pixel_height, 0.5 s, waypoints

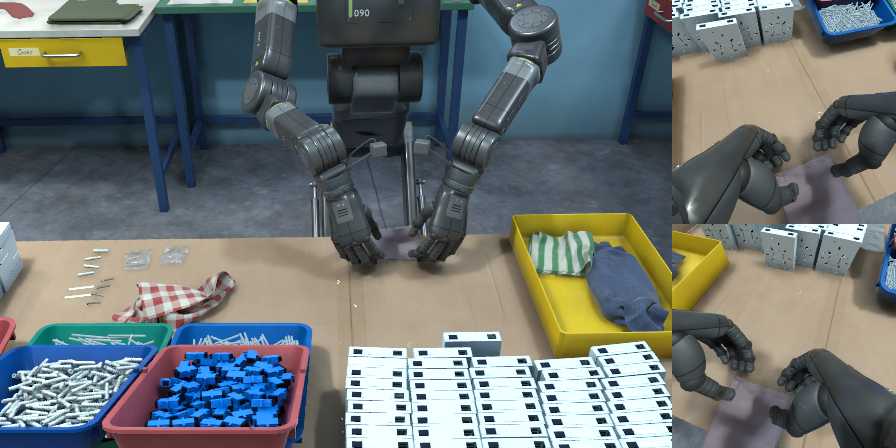R 71 768 1142, 45 80 40, 2 44 -90, 28, tips 15 26 124, 21 69 125, 4 69 125, -13 69 122, -28 71 109. L 144 764 1142, -47 80 38, -2 -44 90, 31, tips 15 -24 124, 21 -70 125, 4 -70 125, -12 -70 122, -28 -72 109. Base. Camera 808, -1 53 85, 100 1 0

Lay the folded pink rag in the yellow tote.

R377229070500500500516t500492500i500508500m500508500r500508500l501508500 L415227075500500500514t500507500i500494500m500493500r500494500l500493500 B500500500
